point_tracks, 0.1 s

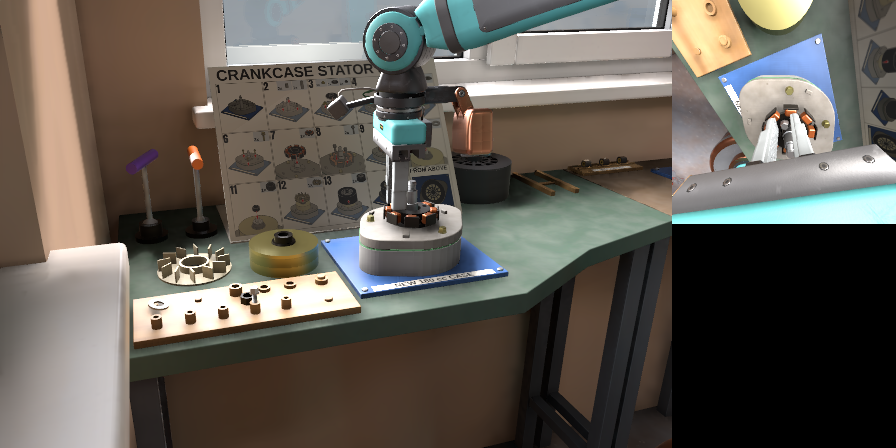R 88 -38 905, 1 93 36, -18 -36 92, 19. Base. Camera 396, -1 -93 -36
0: (397.7, 115.5, 0.861)
1: (398.9, 201.3, 0.887)
2: (391.9, 192.9, 0.922)
base: (0.000, 0.000, 0.000)

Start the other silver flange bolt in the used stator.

0: (395.8, 105.6, 0.851)
1: (396.6, 192.6, 0.877)
2: (389.1, 184.5, 0.912)
